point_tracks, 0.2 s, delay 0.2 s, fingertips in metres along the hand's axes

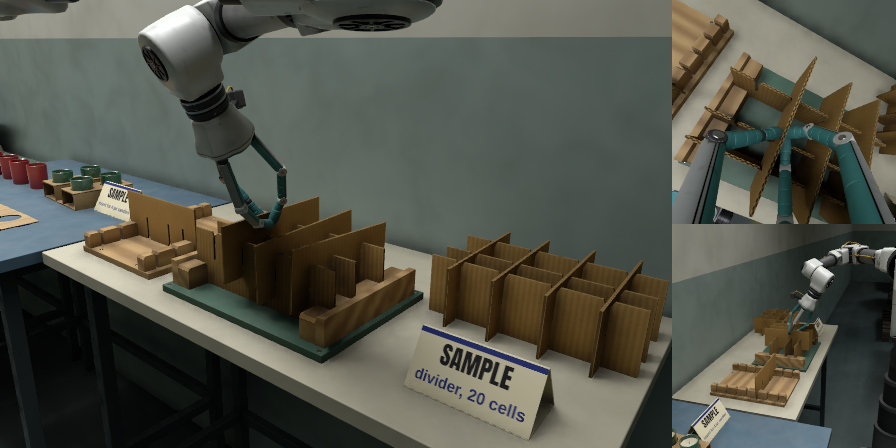R -106 -6 861, 30 71 63, 75 24 -62, 0, tips 0 -8 198, 5 3 198, -2 3 199. Camera 380, 1 -95 -30
0: (235.0, 158.2, 0.785)
1: (262.4, 217.5, 0.867)
2: (271.0, 220.6, 0.855)
3 thumb: (0.000, -0.008, 0.198)
4 index: (0.005, 0.003, 0.198)
5 middle: (-0.002, 0.003, 0.199)

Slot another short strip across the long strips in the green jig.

0: (235.4, 166.2, 0.788)
1: (256.0, 222.3, 0.880)
2: (277.9, 230.3, 0.848)
3 thumb: (0.000, 0.013, 0.189)
4 index: (-0.022, -0.012, 0.184)
5 middle: (0.023, -0.014, 0.183)
